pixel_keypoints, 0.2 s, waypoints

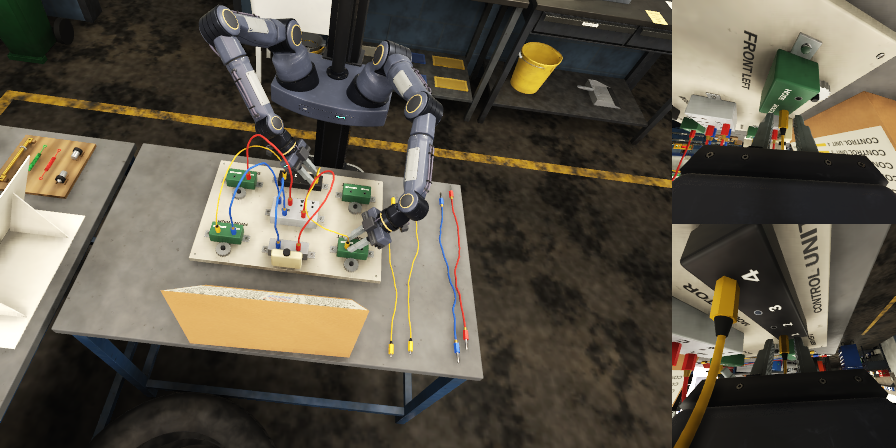R -75 -158 1390, 59 64 49, 35 -75 56, 28. L 44 58 1243, -76 48 43, 21 82 -53, 28. Base. Camera 1108, 10 -56 -82

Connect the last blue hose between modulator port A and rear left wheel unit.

R451383491471430491477416491 L549493492519533494515513494 B500500500
